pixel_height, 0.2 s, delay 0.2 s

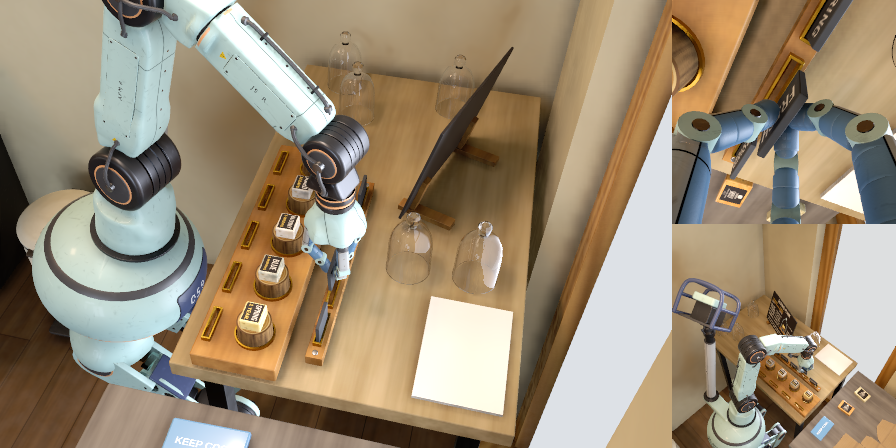R 3 923 789, 0 100 0, 97 0 -24, 4, tips 0 -12 146, 8 6 144, -6 6 144. Base. Camera 1013, 0 72 69, 100 0 0

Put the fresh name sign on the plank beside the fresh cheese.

R324224137498499500496t500508496i495496497m505495496 B500500500
